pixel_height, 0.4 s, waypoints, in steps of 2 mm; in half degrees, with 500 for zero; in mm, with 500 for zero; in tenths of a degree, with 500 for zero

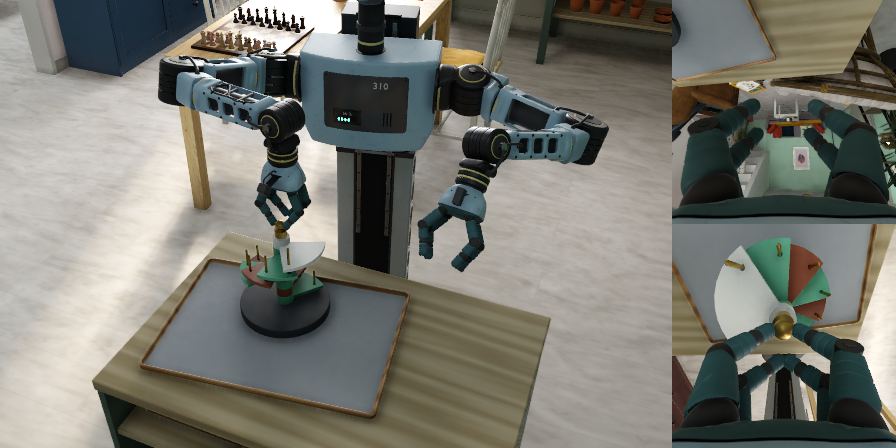R -113 850 1183, -3 100 -1, -92 -2 39, 14, tips 19 -15 129, 19 15 129, -19 5 126, -19 -6 126. L 188 819 1013, -38 71 -60, 84 0 -54, 49, tips 18 32 131, 19 -32 131, -19 -32 131, -19 32 131. Base. Camera 1889, -1 59 81, 100 1 0

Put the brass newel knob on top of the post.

R283216519500498500508t500497500i500504500m500503500r500497500 L423281497500527500499t501500500i500500500m500500500r500500500
